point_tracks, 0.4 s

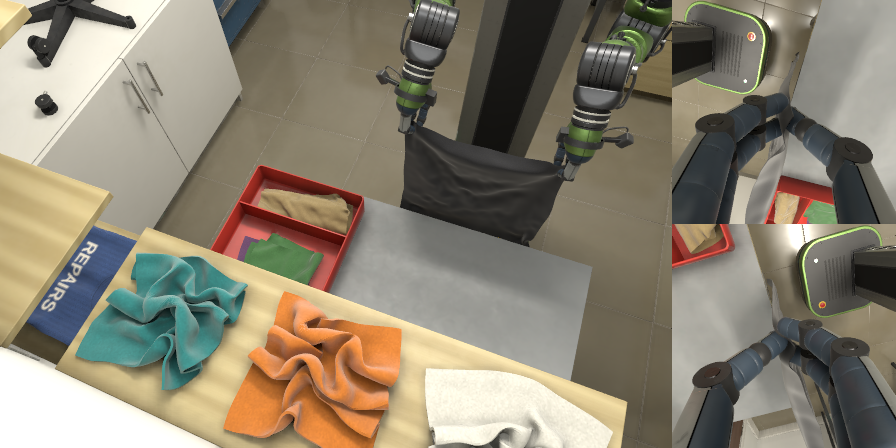R 165 -212 1091, 11 40 91, 51 -81 30, 0, tips 0 -6 146, 12 3 148, -12 4 148. L 460 -110 1024, 11 40 91, -22 90 -37, 0, tips 0 5 147, 12 -5 148, -12 -5 148. Base. Camera 1183, -8 -48 -88
0: (412.9, 89.0, 0.982)
1: (409.1, 128.3, 1.088)
2: (413.5, 121.3, 1.094)
3: (0.000, -0.006, 0.146)
4: (0.012, 0.003, 0.148)
5: (-0.012, 0.004, 0.148)
10: (582.2, 135.4, 0.915)
11: (562.1, 172.8, 1.021)
12: (562.6, 164.3, 1.028)
13: (0.000, 0.005, 0.147)
14: (0.012, -0.005, 0.148)
15: (-0.012, -0.005, 0.148)
base: (0.000, 0.000, 0.000)

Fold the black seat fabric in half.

0: (412.9, 88.9, 0.982)
1: (409.1, 128.2, 1.088)
2: (413.5, 121.3, 1.094)
3: (0.000, 0.005, 0.141)
4: (0.012, -0.006, 0.143)
5: (-0.012, -0.007, 0.143)
13: (0.000, -0.008, 0.141)
14: (0.012, 0.006, 0.143)
15: (-0.012, 0.005, 0.143)
